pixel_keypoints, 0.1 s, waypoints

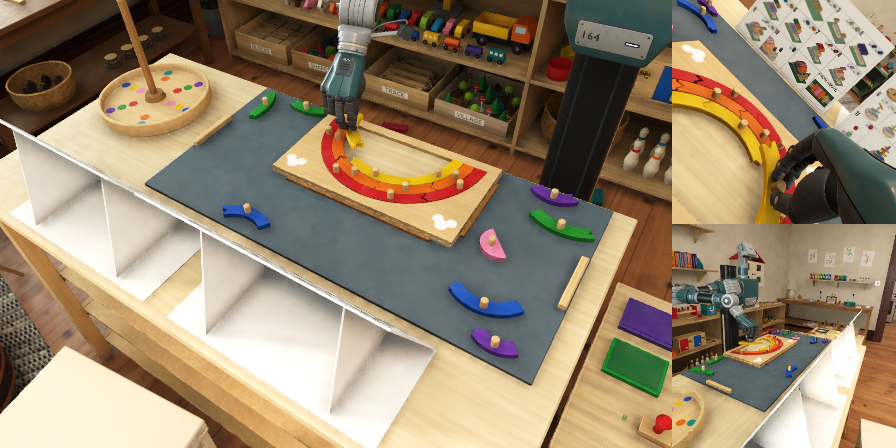R 33 -216 1146, 7 68 73, -39 69 -61, 6, tips 14 35 125, 24 57 125, 6 57 125, -10 41 62, -21 39 57. Base. Camera 780, -6 -68 -73

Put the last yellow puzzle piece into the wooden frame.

R509282523514351520510359523t500503499i500498499m500499500r500500500l500500500 B500500501
